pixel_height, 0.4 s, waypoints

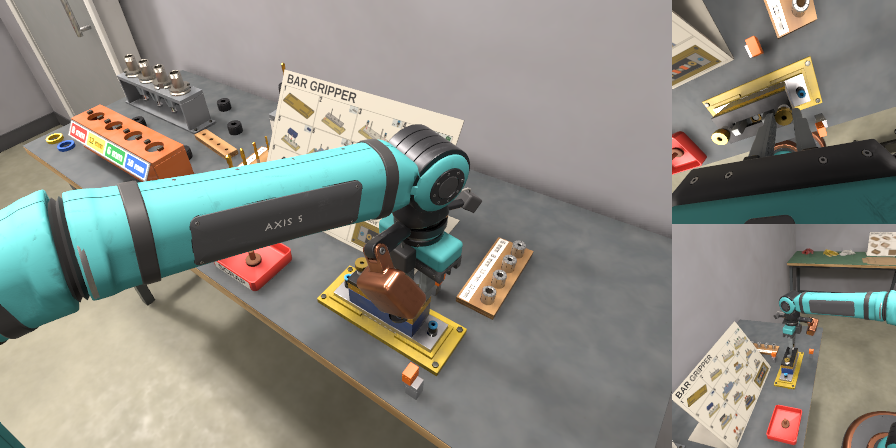R 76 543 431, 0 100 0, 68 0 -74, 24. Camera 666, -6 68 73, 100 9 0

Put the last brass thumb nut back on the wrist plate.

R415286123500500500510
